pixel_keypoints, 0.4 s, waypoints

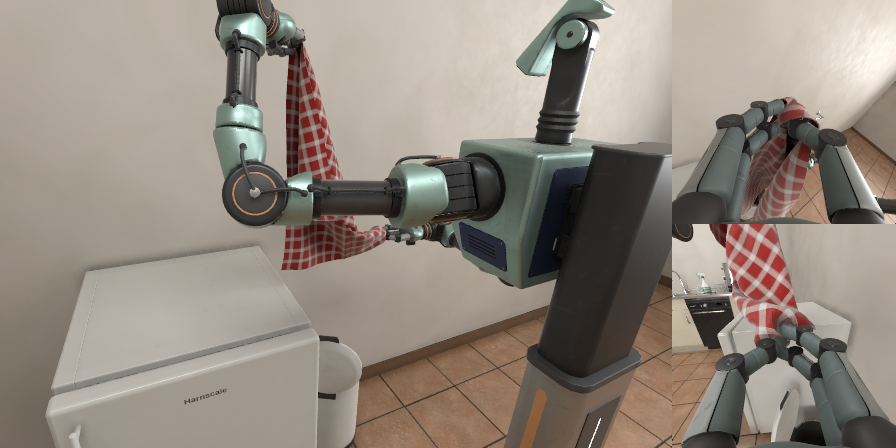R 153 38 1203, -93 8 -36, -37 -34 87, 0, tips 0 -5 144, 12 3 147, -12 -7 143. L -103 -402 816, 19 -19 96, 96 -16 -23, 0, tips 0 3 146, 12 -8 147, -12 -3 146. Camera 1419, 4 -93 -35

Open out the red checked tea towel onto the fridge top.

R572466488548474470542470476t500529480i500473484m500483488 L372208402397256425388259419t500467476i500529483m500524485
